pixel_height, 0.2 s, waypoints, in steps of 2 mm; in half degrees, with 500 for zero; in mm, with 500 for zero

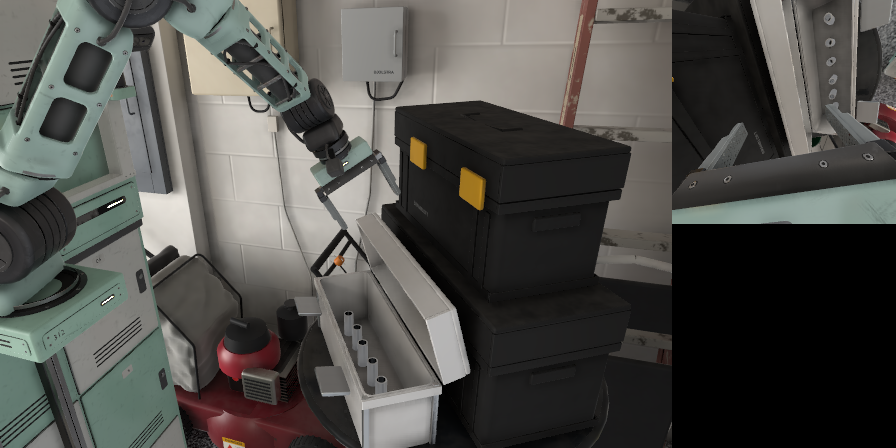R 51 336 853, 48 87 10, -85 49 -20, 110. Camera 1523, -1 40 92, 100 3 0

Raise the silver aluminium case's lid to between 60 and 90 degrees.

R366204593500500500501
